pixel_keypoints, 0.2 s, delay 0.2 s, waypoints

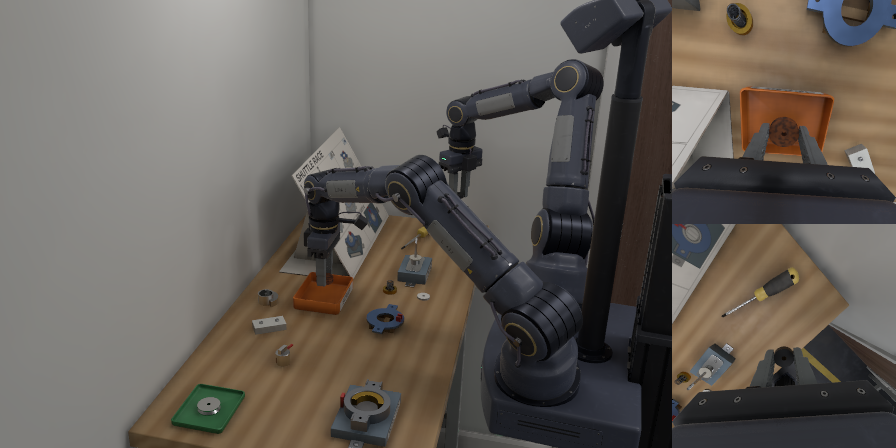R 325 -81 2028, 1 92 40, 84 -22 49, 26. L -27 122 1791, 1 92 40, -27 38 -88, 41. Base. Camera 1737, 0 -92 -40

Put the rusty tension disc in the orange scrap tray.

R623389500615456501626451499 L487527508485604511490588506 B500500500
